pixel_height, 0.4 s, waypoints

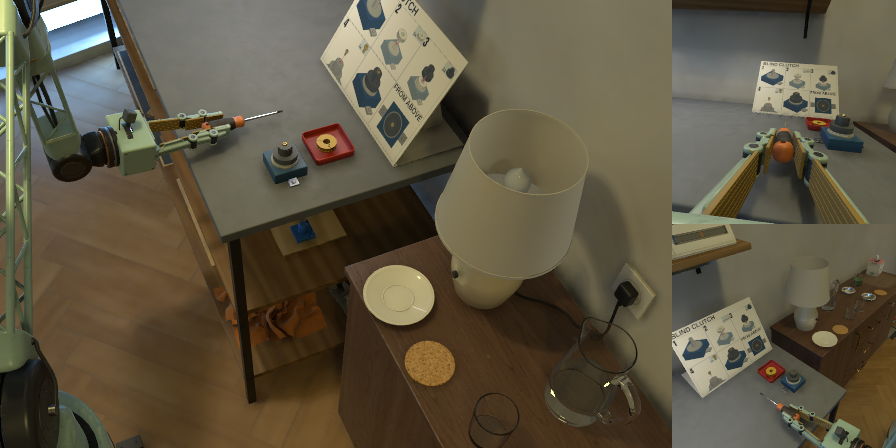R -231 1218 1254, 87 16 47, 46 6 -88, 31. Camera 1266, 3 78 62, 100 -4 0

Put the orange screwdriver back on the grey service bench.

R218134021495493494526
